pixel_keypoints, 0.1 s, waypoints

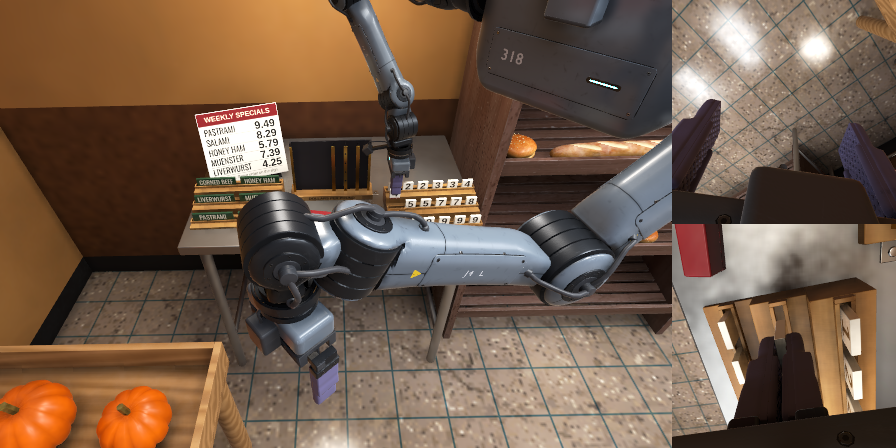R 178 -106 1219, 2 74 68, -5 -67 74, 7. L -48 168 508, 2 74 67, -65 -50 57, 94. Base. Camera 857, -2 -74 -68

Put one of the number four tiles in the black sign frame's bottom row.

R554373486552429489551424484 L452612500 B500500500
